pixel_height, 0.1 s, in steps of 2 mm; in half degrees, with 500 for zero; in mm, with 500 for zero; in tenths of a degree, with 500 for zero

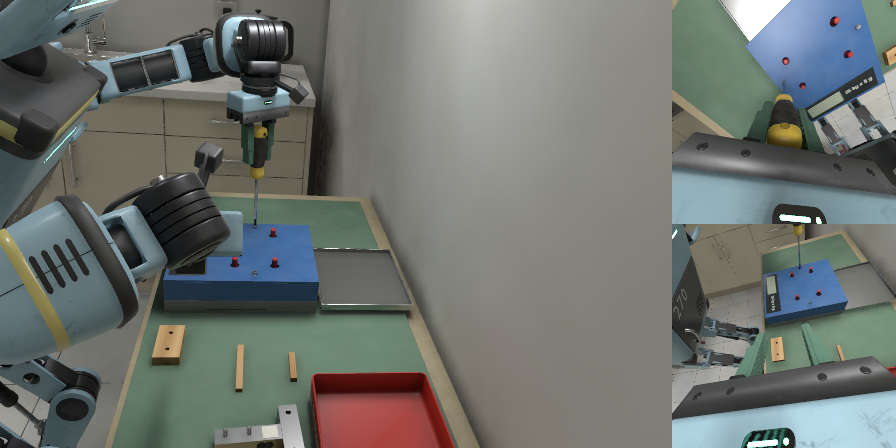R -145 355 645, -11 56 82, 99 -1 14, 48. L -116 360 1013, 0 100 0, -68 0 -74, 33. Base. Camera 1393, 4 43 90, 100 -9 0

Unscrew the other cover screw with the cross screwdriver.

R198242519 L256157514500500500468 B500500500
